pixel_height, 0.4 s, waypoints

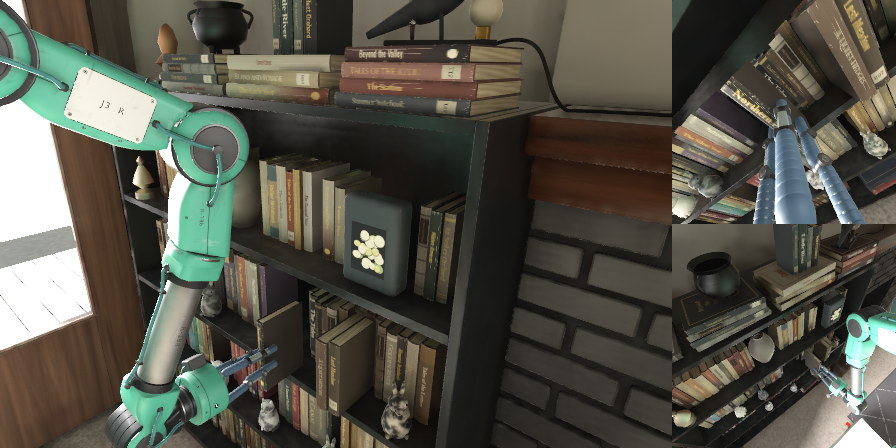R -149 616 782, 65 5 76, 76 0 -65, 32. Camera 715, 0 36 93, 100 -1 0

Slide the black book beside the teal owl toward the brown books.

R288366099500500500490
